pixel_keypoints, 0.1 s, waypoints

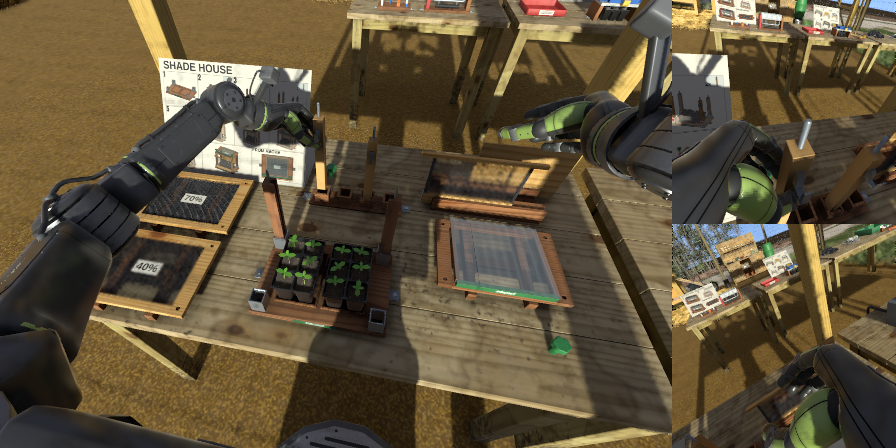R 260 -138 429, -46 -14 88, 82 -44 36, 43, tips 16 18 124, 21 75 125, 4 76 126, -13 76 122, -28 78 109. L -41 -192 706, 69 56 46, -18 75 -64, 17, tips 15 -31 124, 21 -62 125, 4 -63 125, -13 -57 122, -28 -59 109. Base. Head 11 50. Camera 607, 0 -64 -77

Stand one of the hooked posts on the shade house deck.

R796327498669364496698340500t500500500i500501500m500500500r500500500l500500500 L416316437459382447463373435t502486495i500509498m500504498r500499500l500500500 B500501500 E498500
